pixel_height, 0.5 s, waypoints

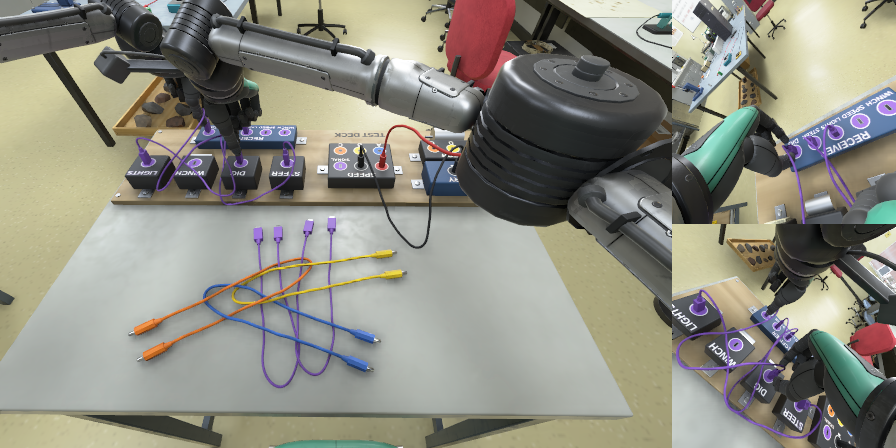R -173 311 440, 1 100 -1, -21 2 98, 8, tips 15 30 124, 15 63 125, 6 43 74, -10 40 66, -21 39 60. L -265 325 554, -1 100 -1, 8 -1 -100, 8, tips 15 -30 124, 16 -63 126, 6 -44 74, -10 -40 66, -21 -40 59. Base. Head 0 40. Camera 400, 0 77 64, 100 0 0

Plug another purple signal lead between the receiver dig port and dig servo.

R236143085500500500492t500506500i500493500m500500500r500500499l500500500 L204115071500500500493t500494500i500506500m500500499r500500500l500500500 B500500500 E501500
